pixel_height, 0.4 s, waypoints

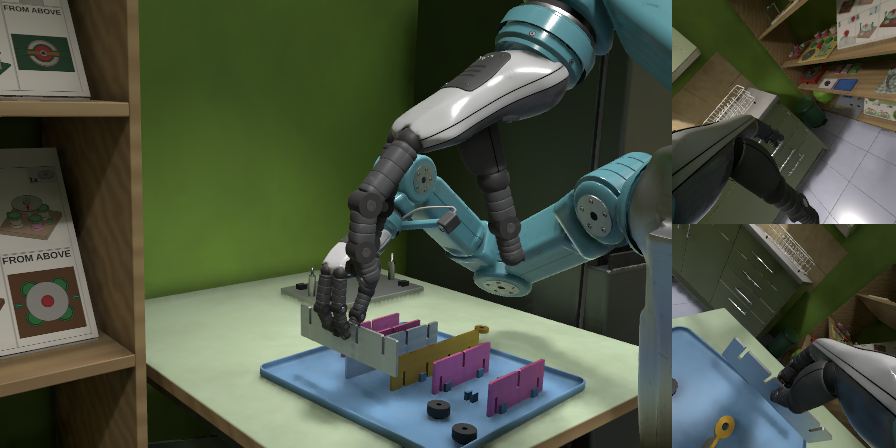R 23 300 883, -4 100 -4, -73 -6 -68, 0, tips 16 40 124, 21 54 125, 4 53 125. L 73 105 466, 0 100 0, 91 0 41, 96, tips 15 12 123, 21 -106 124, 4 -106 125. Base. Camera 400, 1 18 98, 100 -3 0

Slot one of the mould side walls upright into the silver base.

R344293127500523500500t501515494i500492497m500495498 L439254295 B500500500
